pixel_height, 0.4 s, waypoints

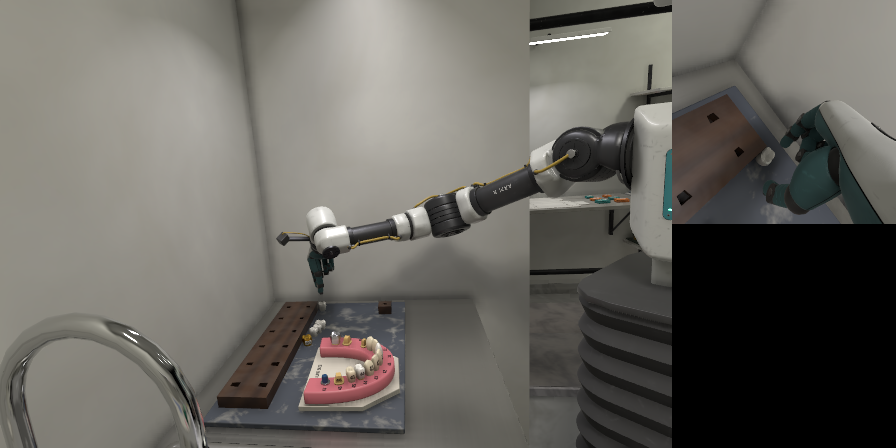R -86 391 1091, 2 100 -2, -20 2 98, 26, tips 15 18 124, 15 75 125, 6 43 74, -10 40 66, -21 39 60. Base. Camera 486, -2 19 98, 100 9 0

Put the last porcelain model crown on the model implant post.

R320294056502521502499t500500500i500500500m500500500r500500500l500500499 B500501500
